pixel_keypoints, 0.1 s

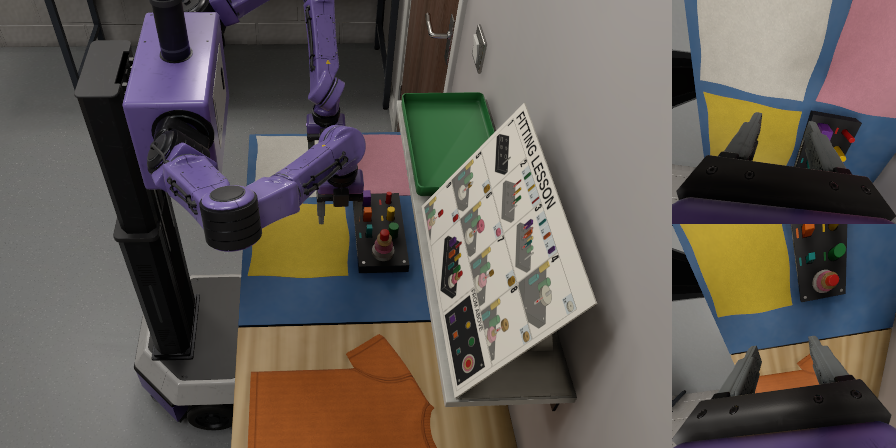R 7 -17 1503, -3 66 75, 100 -2 5, 67. L -28 -179 1770, -2 66 75, 100 -2 5, 60. Base. Camera 1367, 2 -66 -75

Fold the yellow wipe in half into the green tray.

R500436511480493510514492510 L486350502 B500500500
